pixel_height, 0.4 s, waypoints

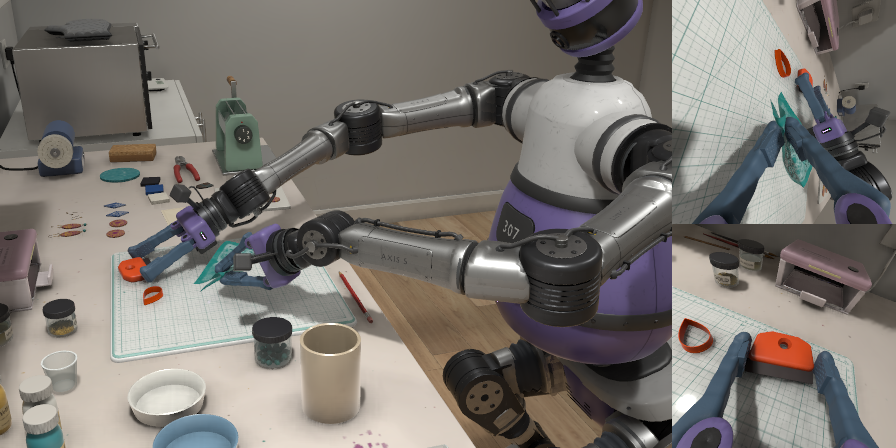R -331 543 1114, -80 43 -41, -46 0 89, 73. L -174 517 1021, -77 47 43, -41 -88 23, 1. Camera 570, 0 39 92, 100 0 0

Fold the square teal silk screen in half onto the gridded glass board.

R143254038500500500484 L226270054500500500499
